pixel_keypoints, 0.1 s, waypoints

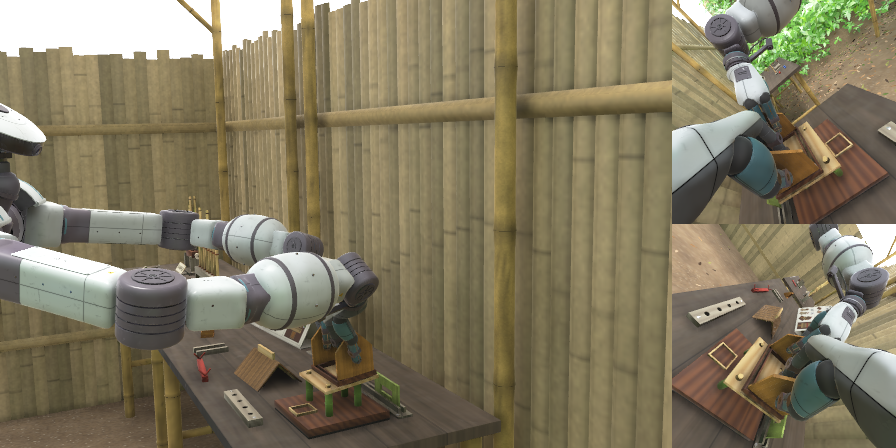R 39 301 1607, 33 89 32, -45 -15 88, 0, tips 21 47 153, 33 67 155, 9 68 154. L -17 289 1720, 17 98 11, -42 -3 91, 0, tips 21 -47 152, 34 -68 154, 9 -67 154. Base. Camera 672, -3 -99 -13

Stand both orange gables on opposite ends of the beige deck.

R499628499518694500514690500t503530487i497484493m499488494 L486601501492670501495672501t503473489i497512495m499513493 B500500501
